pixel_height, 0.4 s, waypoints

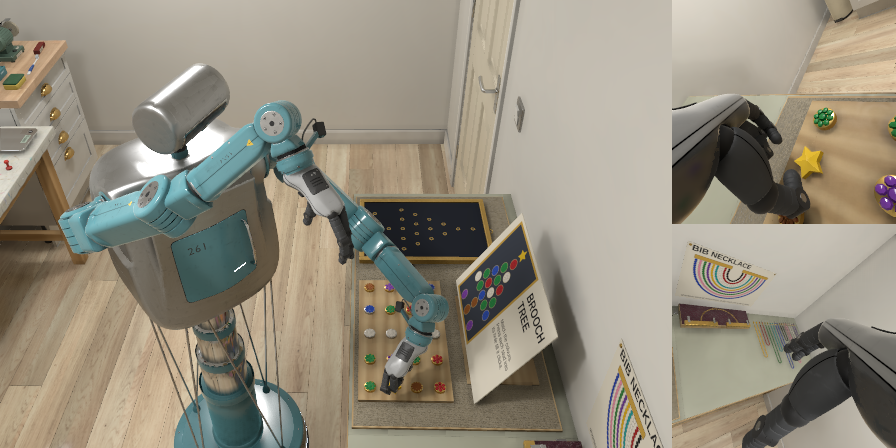R -36 766 852, 0 100 0, 61 0 -79, 96, tips 15 -12 123, 21 106 124, 4 106 125. L 115 1338 940, 0 100 0, 61 0 79, 23, tips 16 -20 106, 17 -73 107, 6 -44 74. Base. Camera 1386, -2 65 76, 100 3 0

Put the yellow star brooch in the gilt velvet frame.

L396384044500500500501t500500500i500500500m500500501
